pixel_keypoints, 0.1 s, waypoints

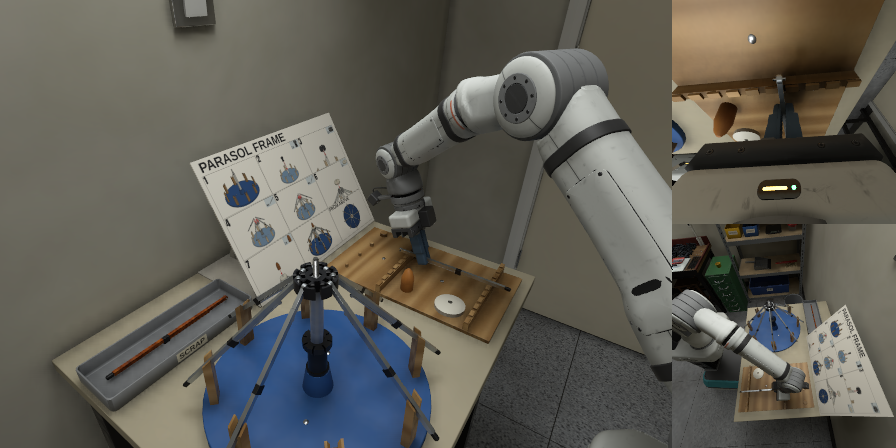R 190 73 904, 30 91 28, 58 -40 71, 5. Base. Camera 537, 1 -86 -50

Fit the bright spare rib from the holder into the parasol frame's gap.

R572468498584547499588542494 B500500500
